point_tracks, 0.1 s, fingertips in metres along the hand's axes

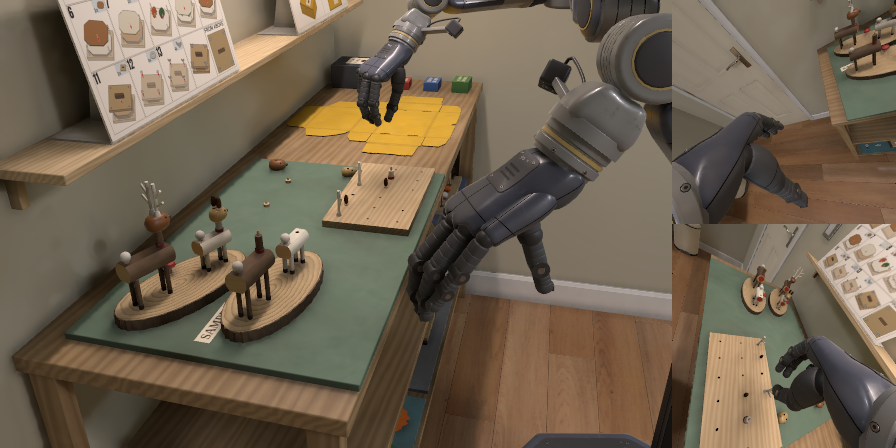R 88 -206 1263, -3 91 41, -79 23 -57, 17, tips 15 31 124, 24 64 126, 7 63 125, -10 40 66, -21 39 59. L 135 59 606, 4 89 46, 99 -9 9, 96, tips 15 12 123, 21 -106 124, 4 -106 125, -13 -107 122, -28 -104 102. Base. Camera 565, -3 -89 -45
0: (384.7, 51.9, 1.214)
1: (388.0, 114.3, 1.274)
2: (373.4, 116.9, 1.252)
3 thumb: (0.015, 0.031, 0.124)
4 index: (0.024, 0.064, 0.126)
5 middle: (0.007, 0.063, 0.125)
6 ring: (-0.010, 0.040, 0.066)
7 little: (-0.021, 0.039, 0.059)
10: (491.0, 165.8, 0.551)
11: (542.2, 280.9, 0.611)
12: (419.7, 293.1, 0.600)
13 thumb: (0.015, 0.012, 0.123)
14 index: (0.021, -0.106, 0.124)
15 middle: (0.004, -0.106, 0.125)
16 ring: (-0.013, -0.107, 0.122)
17 little: (-0.028, -0.104, 0.102)
base: (0.000, 0.000, 0.000)

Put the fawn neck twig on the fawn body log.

0: (388.8, 57.1, 1.238)
1: (392.3, 118.0, 1.298)
2: (377.9, 120.8, 1.277)
3 thumb: (0.015, 0.030, 0.124)
4 index: (0.024, 0.064, 0.125)
10: (490.9, 166.0, 0.551)
11: (542.1, 281.2, 0.611)
12: (419.6, 293.4, 0.600)
